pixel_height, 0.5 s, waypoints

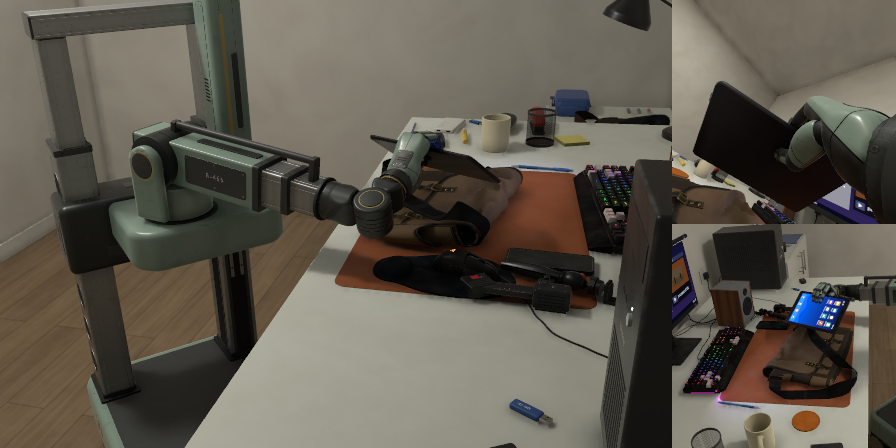R 170 423 1345, 57 27 77, 15 -96 23, 2, tips 15 35 122, 20 52 125, 3 52 125, -12 53 121. Camera 602, -1 39 92, 100 4 0

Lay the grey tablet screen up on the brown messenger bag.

R454143165492478507498t501526489i499478488m502491495r500497499
